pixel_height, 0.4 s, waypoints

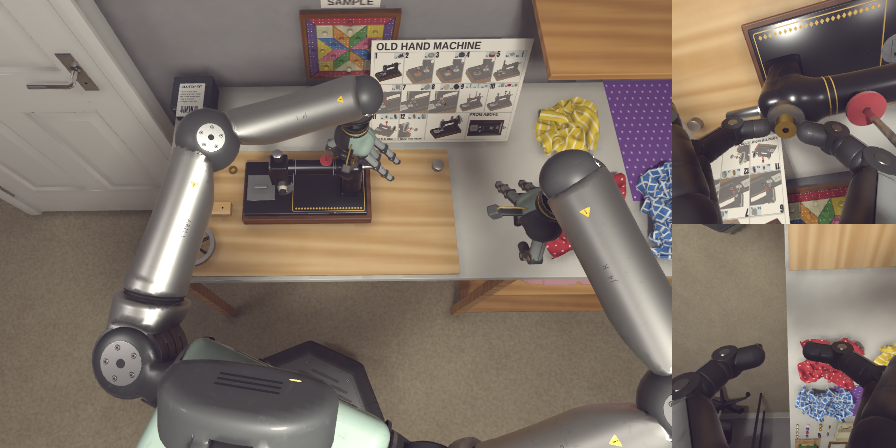R 344 821 274, 0 100 0, -5 0 100, 30, tips 0 -25 129, 23 102 129, 0 23 131, -23 103 129. L 35 981 522, 0 100 -1, -95 1 30, 20, tips 0 20 128, 23 -99 133, 0 -18 131, -23 -102 130. Base. Camera 1199, -1 94 34, 100 1 0

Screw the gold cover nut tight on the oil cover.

R518234379500500500501t500500500i500501500m500500500r500500500 L352159219500506499491t500495500i500496496m500505500r500499499 B500500499
